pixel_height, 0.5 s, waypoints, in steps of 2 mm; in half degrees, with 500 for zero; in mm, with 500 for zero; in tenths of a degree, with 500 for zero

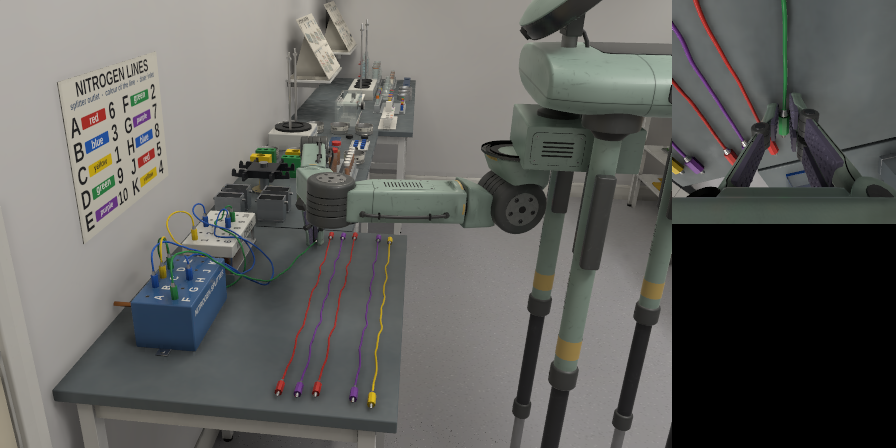R -47 665 1500, 1 100 5, -90 -1 45, 12. Base. Camera 1443, 0 38 92, 100 -1 0

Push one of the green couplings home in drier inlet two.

R312220416489499505488 B500500500
